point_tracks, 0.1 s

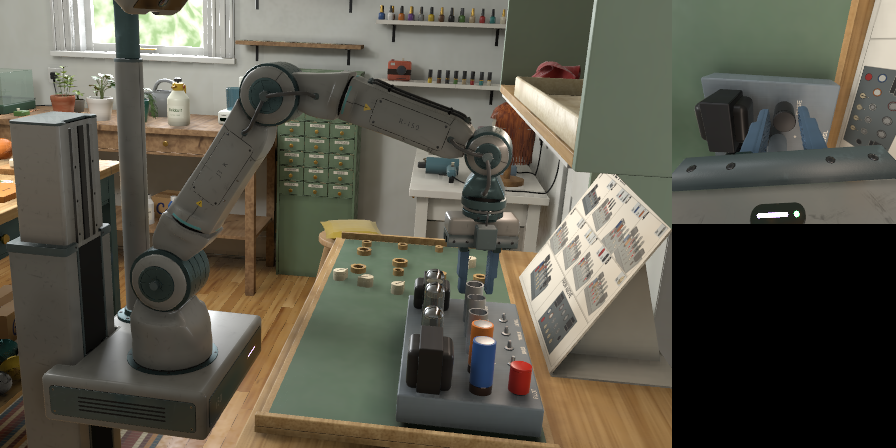R 229 100 1147, -3 95 31, 100 3 1, 33. Base. Camera 496, 4 -96 -28
0: (481.4, 214.4, 1.110)
1: (458.5, 283.8, 1.146)
2: (490.5, 284.7, 1.147)
base: (0.000, 0.000, 0.000)

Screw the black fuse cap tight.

0: (481.6, 214.1, 1.112)
1: (462.2, 286.9, 1.134)
2: (486.6, 281.6, 1.160)
